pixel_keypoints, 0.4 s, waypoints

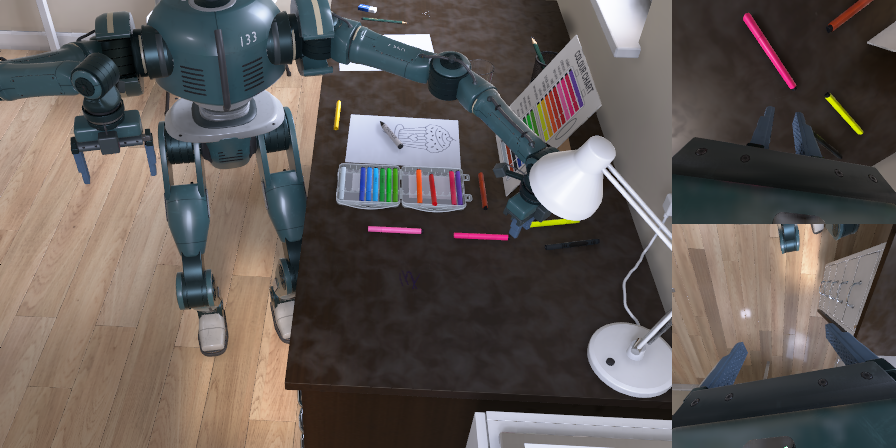R -403 -97 1350, -2 71 70, 98 -14 16, 110. L 405 8 1588, -4 58 81, 78 -49 39, 27. Base. Camera 1937, 1 -72 -70

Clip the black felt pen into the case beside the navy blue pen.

R271343500 L700454503702498499681503510 B500500500
